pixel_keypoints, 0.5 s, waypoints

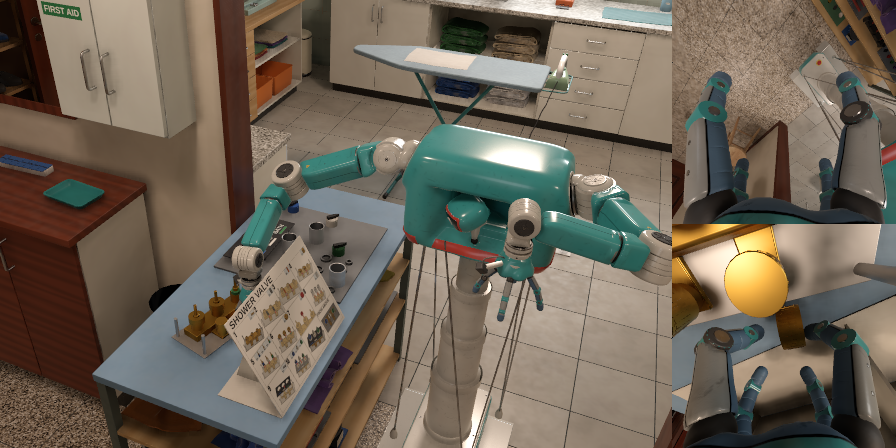R -227 283 1919, 8 87 48, 99 -2 -13, 58, tips 0 -36 123, 36 0 123, 0 36 124, -36 0 124. L 393 167 1497, -2 83 55, -91 -24 33, 126, tips 0 73 123, 73 0 123, 0 -73 123, -73 0 123. Base. Camera 1348, 2 -83 -55

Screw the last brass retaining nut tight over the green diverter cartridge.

R410597487404647487428647487t500500500i500500500m500500500r500500500 L678544500r500500500
